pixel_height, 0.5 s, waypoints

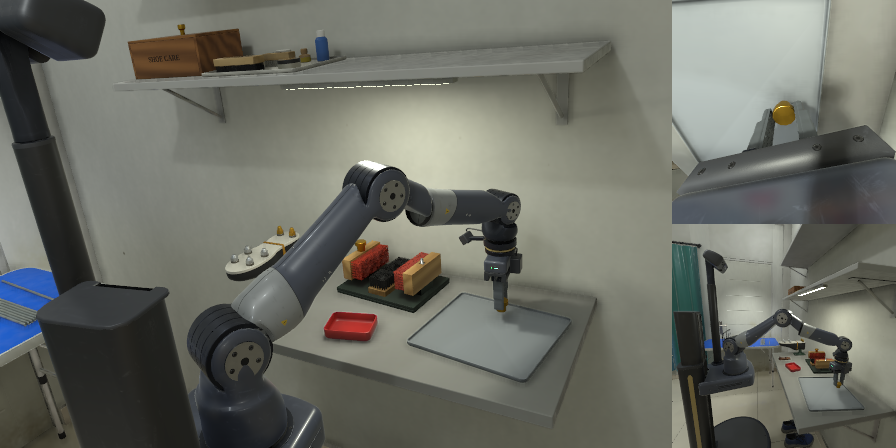R 302 650 1143, 0 100 0, 45 0 89, 30. Base. Camera 697, -4 35 94, 99 11 0

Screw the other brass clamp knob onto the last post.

R463263116501441501471 B500500500
